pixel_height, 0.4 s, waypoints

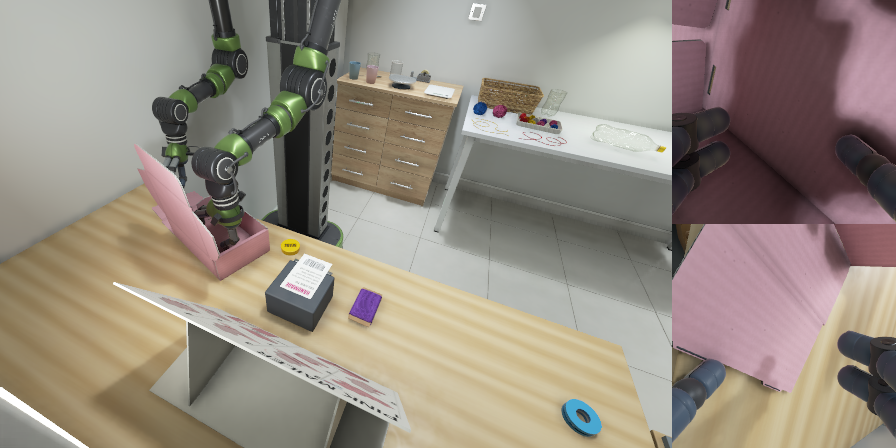R -474 571 818, 3 69 -72, 5 -73 -69, 69, tips 0 -45 146, 12 41 147, -12 41 146. L -298 579 622, -50 85 20, 78 53 -33, 65, tips 0 41 145, 12 -41 147, -12 -41 147. Base. Camera 619, 5 64 77, 100 -7 0

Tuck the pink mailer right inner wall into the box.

R173180084499500498487t500504500i500500500m500499500 L213236027502500503529t500528497i500500500m500500500
